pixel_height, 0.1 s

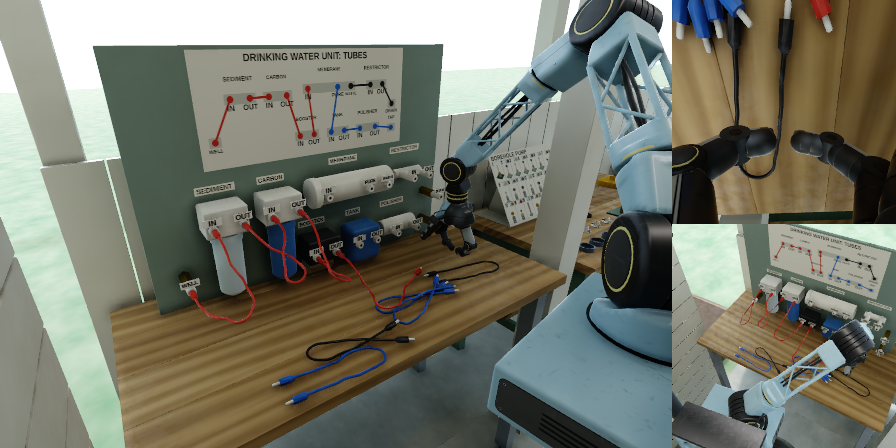R 367 569 1085, 7 100 3, -43 0 90, 12, tips 0 -19 158, 30 122 159, 0 16 160, -30 125 157. Base. Camera 636, -1 39 92, 100 3 0

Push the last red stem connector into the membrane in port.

R454253056500503500501t500500500i500503497m500501500r500500500 B500500500
